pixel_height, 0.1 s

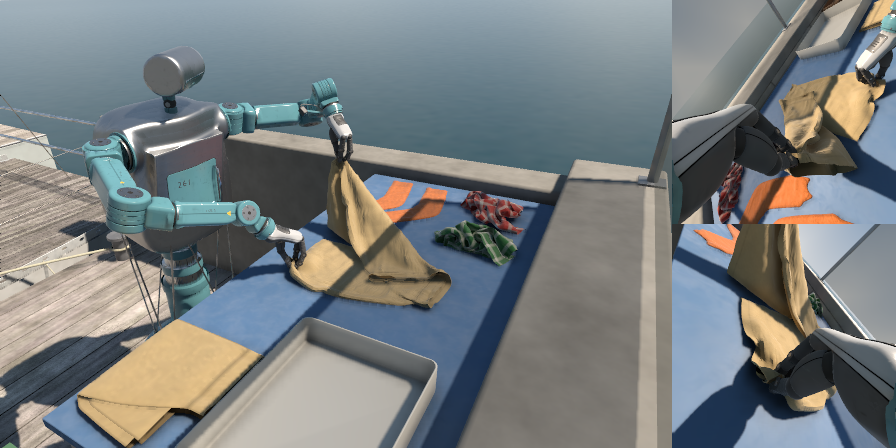R -140 722 1174, 10 99 2, 96 -11 26, 0, tips 14 34 126, 22 49 125, 3 49 126. L 2 509 1453, 0 100 0, -58 0 82, 0, tips 14 -37 125, 21 -47 125, 3 -47 125. Base. Camera 752, -1 46 89, 100 3 0

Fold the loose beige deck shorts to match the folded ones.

R290257047500492500499t506542479i495475486m502486492 L340157243t505463481i497523487m502511493 B500500500
